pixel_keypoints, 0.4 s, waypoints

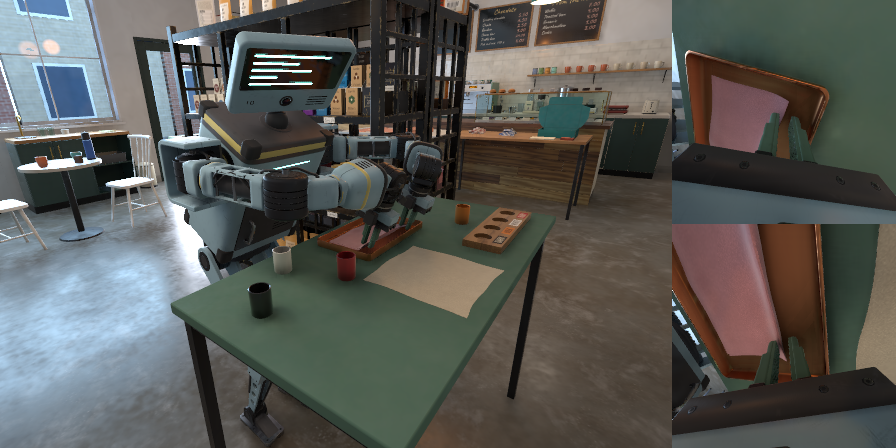R 95 52 1042, -22 83 51, 76 48 -45, 15. L 233 -1 1182, -21 83 52, 74 48 -46, 15. Base. Camera 437, -3 -94 -34

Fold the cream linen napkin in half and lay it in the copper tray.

R537439483530498470541501465 L577421485578477469569474473 B500500500
